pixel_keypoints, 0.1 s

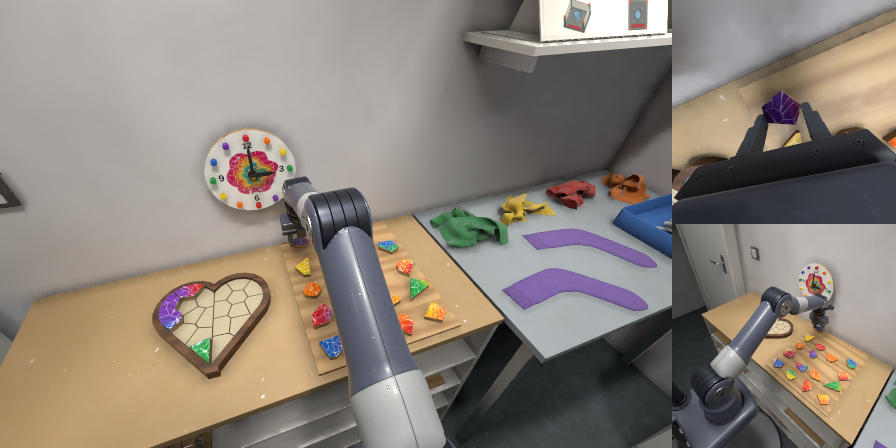R -111 55 965, -5 63 78, 97 -15 19, 51. Base. Camera 709, 0 -78 -63

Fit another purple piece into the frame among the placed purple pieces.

R461488494452527495472521494 B500500500
